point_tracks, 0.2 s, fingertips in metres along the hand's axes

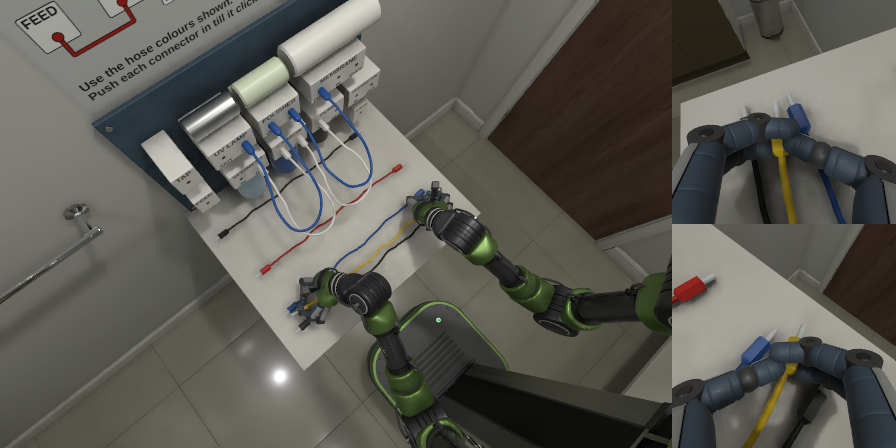R 267 -82 1035, 21 -44 87, 98 6 -21, 0, tips 0 -8 125, 12 -2 126, -12 15 131. L -91 217 936, -62 56 55, -33 -82 46, 0, tips 0 8 125, 12 3 127, -12 -15 131. Base. Camera 991, 2 -29 -96
0: (429.1, 211.9, 0.930)
1: (424.9, 194.2, 1.037)
2: (432.2, 194.5, 1.033)
3 thumb: (0.000, -0.008, 0.125)
4 index: (0.012, -0.002, 0.126)
5 middle: (-0.012, 0.015, 0.131)
10: (328.2, 285.6, 0.870)
11: (298.7, 303.5, 0.940)
12: (300.9, 310.7, 0.931)
13 thumb: (0.000, 0.008, 0.125)
14 index: (0.012, 0.003, 0.127)
15 middle: (-0.012, -0.015, 0.131)
base: (0.000, 0.000, 0.000)

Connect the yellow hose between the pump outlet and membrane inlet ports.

0: (433.9, 203.3, 0.899)
1: (424.5, 185.9, 1.007)
2: (431.8, 186.0, 1.005)
3 thumb: (0.000, -0.004, 0.125)
4 index: (0.012, -0.001, 0.127)
5 middle: (-0.012, 0.005, 0.127)
10: (329.1, 284.7, 0.828)
11: (297.6, 300.0, 0.903)
12: (299.3, 307.7, 0.894)
13 thumb: (0.000, 0.004, 0.124)
14 index: (0.012, 0.003, 0.128)
15 middle: (-0.012, -0.006, 0.127)
